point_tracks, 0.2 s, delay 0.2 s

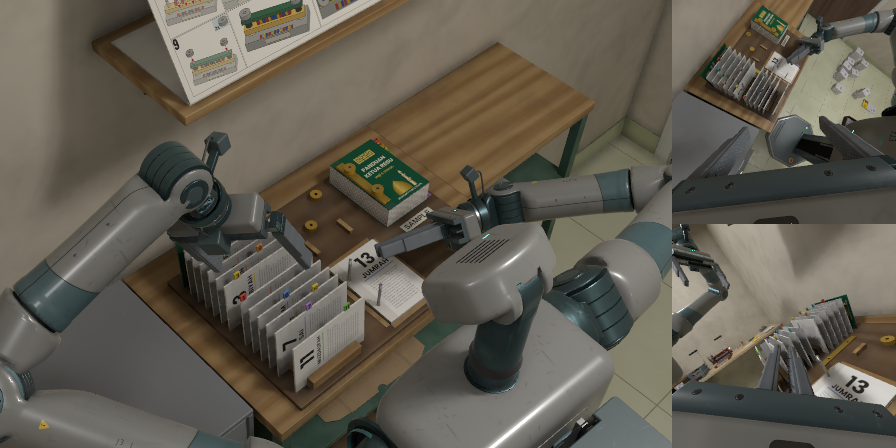R 88 47 1806, -91 32 -25, -30 -10 95, 13. L -109 52 1421, 32 42 85, 94 -6 -33, 128. Base. Camera 1512, 5 -67 -74
0: (441.9, 227.5, 1.836)
1: (386.7, 250.2, 1.790)
2: (380.4, 247.8, 1.822)
10: (223.4, 224.2, 1.319)
11: (306.8, 256.7, 1.397)
12: (212.0, 261.2, 1.446)
base: (0.000, 0.000, 0.000)

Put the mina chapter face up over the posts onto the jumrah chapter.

0: (395.2, 203.9, 1.829)
1: (350.6, 247.9, 1.791)
2: (340.9, 240.6, 1.817)
10: (223.1, 224.4, 1.320)
11: (306.6, 256.8, 1.397)
12: (211.8, 261.4, 1.446)
